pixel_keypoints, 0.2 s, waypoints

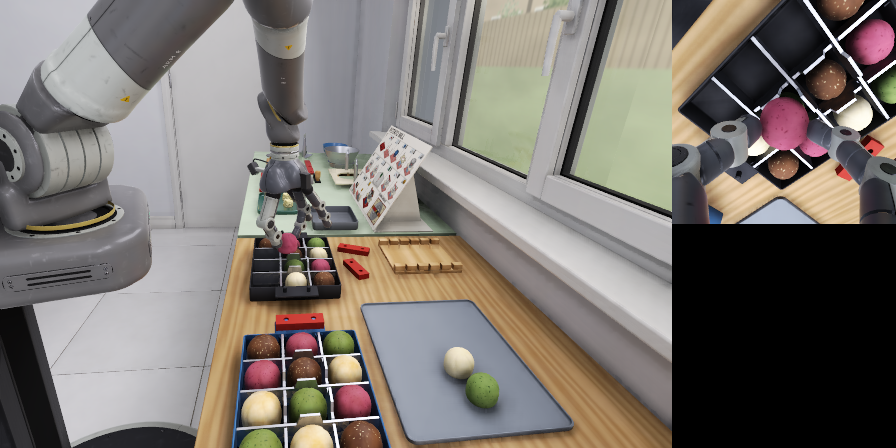R -111 23 886, -3 92 39, 59 -30 75, 37, tips 0 -31 176, 30 111 167, 0 29 179, -30 111 168. Base. Camera 462, 5 -93 -37

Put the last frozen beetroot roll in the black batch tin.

R434431536429510542442502528t500504499i500500500m500494499r500500500 B500500500
